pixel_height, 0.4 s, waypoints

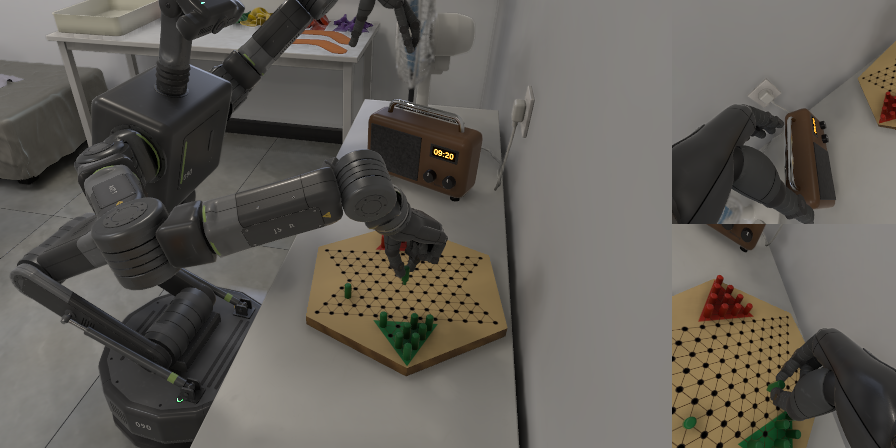R 113 530 640, 0 100 1, 82 0 57, 1, tips 15 35 124, 16 57 125, 6 45 63, -10 42 56, -22 41 51. L 91 294 1053, 0 100 0, -96 0 29, 96, tips 15 12 123, 21 -106 124, 4 -106 125, -13 -107 122, -28 -104 102. Base. Camera 625, 0 57 82, 100 0 0

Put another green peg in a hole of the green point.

R401293087500490500499t501511496i501489496m500500500r500501500l500501500 L381043330 B500500500
